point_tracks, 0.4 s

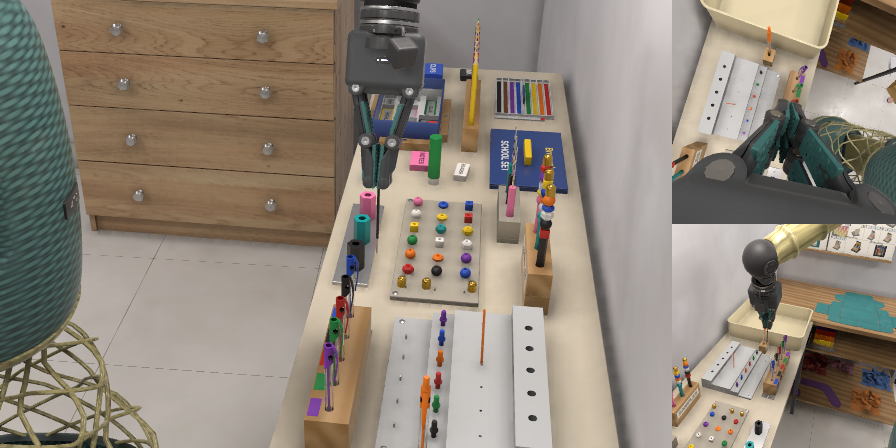R 46 -56 996, -7 99 14, -99 -8 12, 1. Camera 744, 0 -85 -52
0: (385.6, 58.1, 0.980)
1: (387.4, 171.5, 0.995)
2: (367.7, 170.0, 0.997)

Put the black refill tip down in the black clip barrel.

0: (353.9, 74.9, 0.975)
1: (354.1, 188.5, 0.991)
2: (335.7, 186.8, 0.993)
